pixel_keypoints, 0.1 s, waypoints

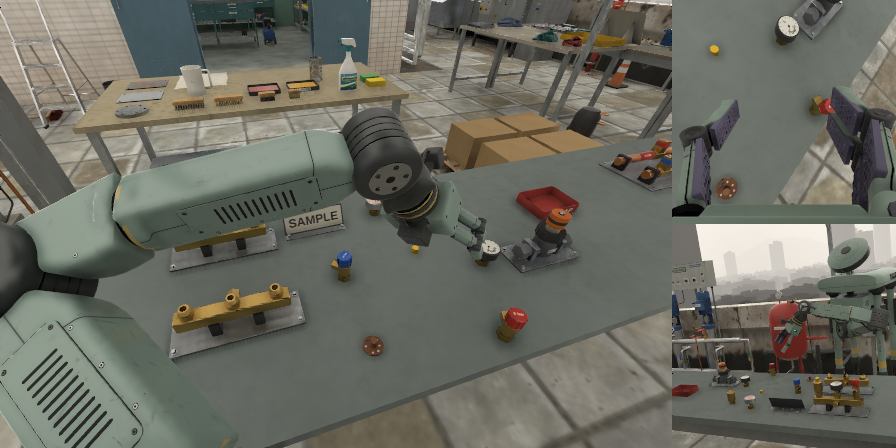R 176 23 487, 54 38 75, 78 11 -62, 84. Base. Head -7 40. Camera 537, 0 -76 -65

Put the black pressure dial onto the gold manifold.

R625506646606533617666520664 B500500500 E501500
